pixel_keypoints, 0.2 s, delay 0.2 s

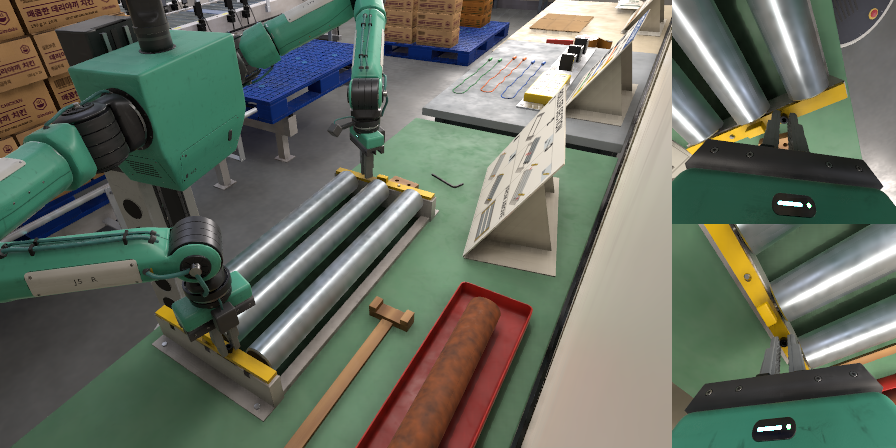R -180 200 741, 7 80 60, 78 -42 47, 11. L 81 -138 1170, 5 81 59, -36 -54 76, 12. Base. Camera 1517, -6 -80 -59

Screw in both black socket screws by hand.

R375602501386676514397679487 L529357501532418496528423506 B500500500
